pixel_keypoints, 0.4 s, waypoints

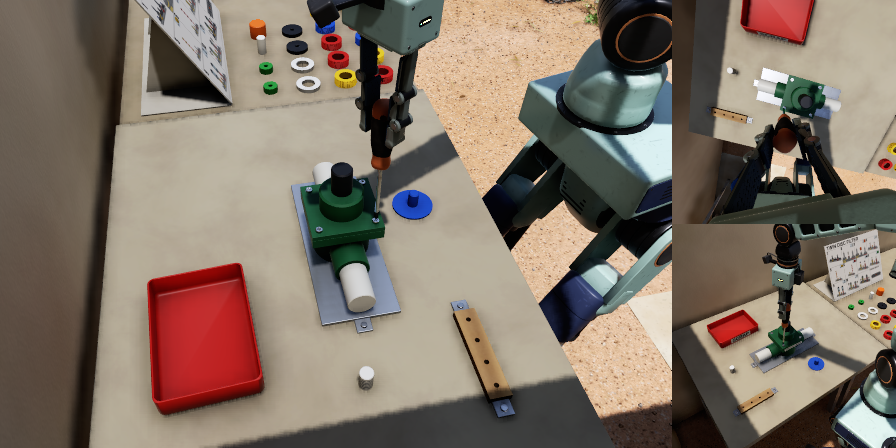R 58 -128 712, 0 68 74, -67 -55 50, 32. Base. Camera 717, 1 -67 -74

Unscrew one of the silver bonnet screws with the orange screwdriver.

R553213502543360499547329504 B500500500
